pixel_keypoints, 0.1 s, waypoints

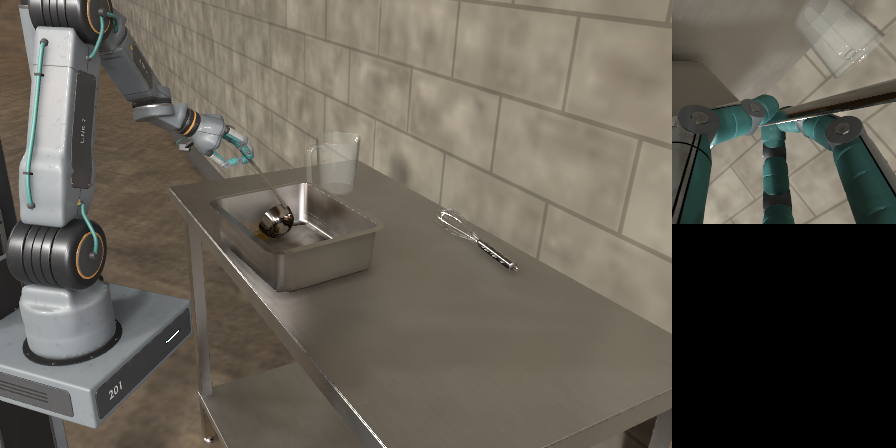R -209 -167 1460, 71 33 62, 37 -93 8, 1, tips 0 -13 146, -2 1 143, -9 -4 145. Camera 604, 2 -92 -40

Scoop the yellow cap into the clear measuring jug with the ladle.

R364357510402406508412374510t497534472i492476487m534481464
